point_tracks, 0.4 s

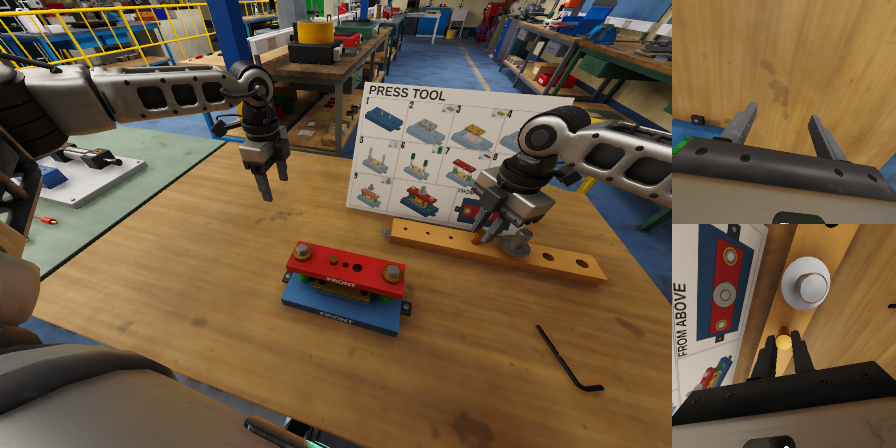R 306 16 466, 0 70 72, 31 68 -66, 21. L -142 -91 529, 0 70 72, 28 -69 67, 72. Base. Head 19 46. Camera 409, 0 -70 -72
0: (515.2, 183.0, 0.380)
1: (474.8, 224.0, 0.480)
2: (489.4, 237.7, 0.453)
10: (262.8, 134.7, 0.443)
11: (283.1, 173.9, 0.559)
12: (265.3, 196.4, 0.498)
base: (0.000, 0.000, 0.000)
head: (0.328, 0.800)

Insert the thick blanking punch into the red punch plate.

0: (542.7, 134.5, 0.314)
1: (493.4, 196.9, 0.407)
2: (502.5, 203.9, 0.393)
10: (262.7, 134.8, 0.443)
11: (283.1, 174.0, 0.559)
12: (265.2, 196.4, 0.498)
head: (0.330, 0.799)
